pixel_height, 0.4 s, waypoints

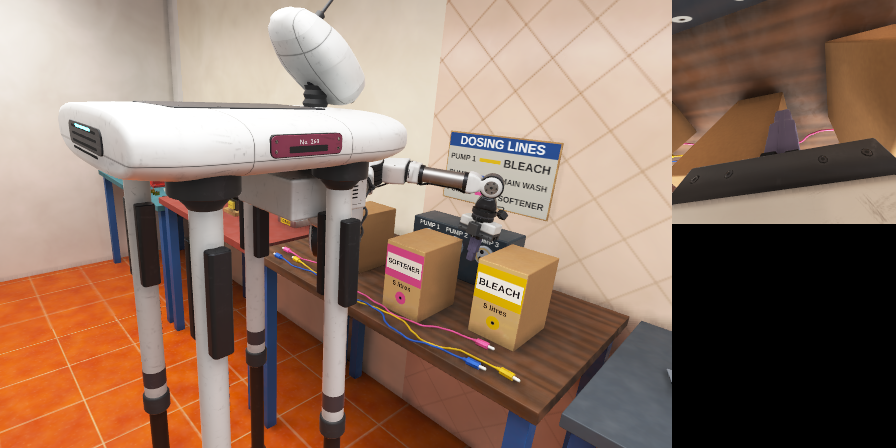R 433 456 1184, -11 99 4, 66 11 -74, 0. Base. Camera 624, 1 30 95, 100 -5 0

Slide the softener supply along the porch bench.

R463259168511501502501 B500500500
